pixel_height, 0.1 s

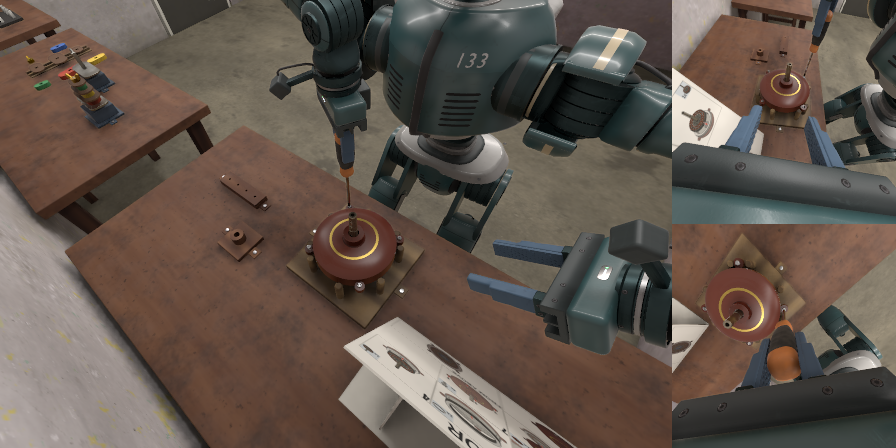R -16 376 422, 1 100 0, -31 0 95, 29. L 162 351 171, -64 54 55, 68 7 73, 54. Base. Camera 623, -7 82 57, 100 8 0

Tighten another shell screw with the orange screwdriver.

R344147249500446500472 L492265272 B500500500
